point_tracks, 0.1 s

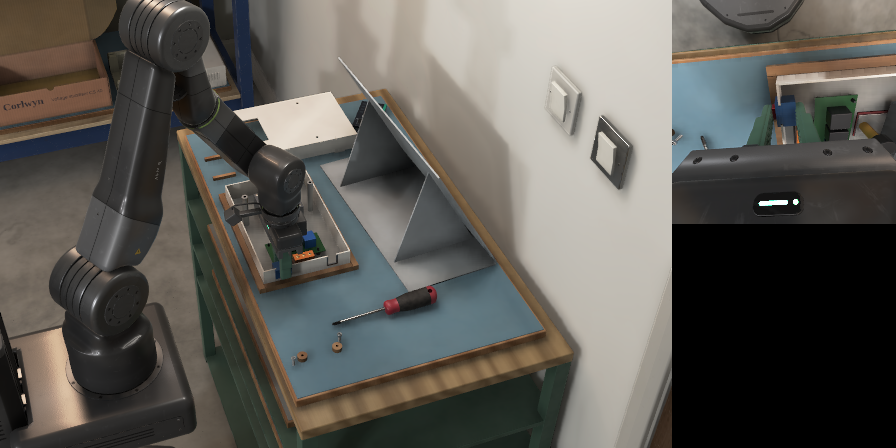R -100 79 1886, 0 75 66, -34 -62 70, 27. Base. Camera 1370, 1 -75 -66
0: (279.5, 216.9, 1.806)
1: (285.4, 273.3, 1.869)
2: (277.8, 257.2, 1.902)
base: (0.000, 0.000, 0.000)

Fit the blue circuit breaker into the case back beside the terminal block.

0: (279.4, 217.9, 1.807)
1: (284.4, 272.5, 1.874)
2: (278.5, 259.7, 1.900)
